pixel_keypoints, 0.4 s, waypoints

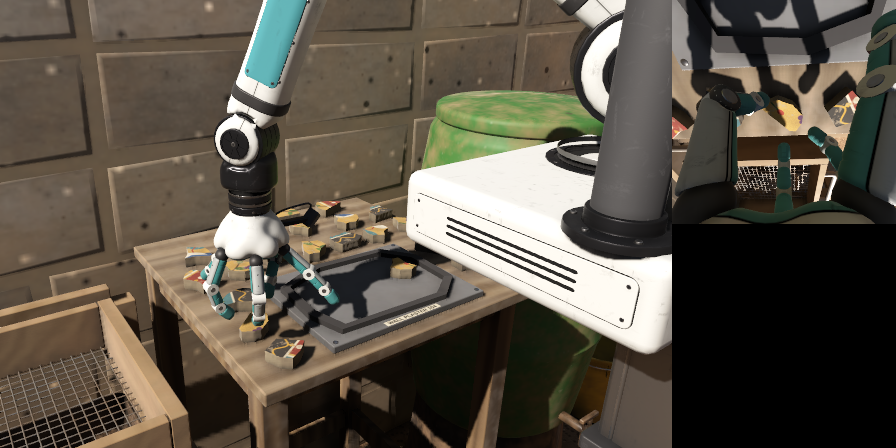R -122 117 880, -1 93 37, -38 34 -86, 66, tips 0 -41 146, 112 -36 129, 24 33 146, -24 33 146, -107 -35 134. Base. Camera 488, 1 -93 -37

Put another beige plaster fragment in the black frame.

R416531510432621507406659512t500501500i501499500m500500500r500500500l497499497 B500500500
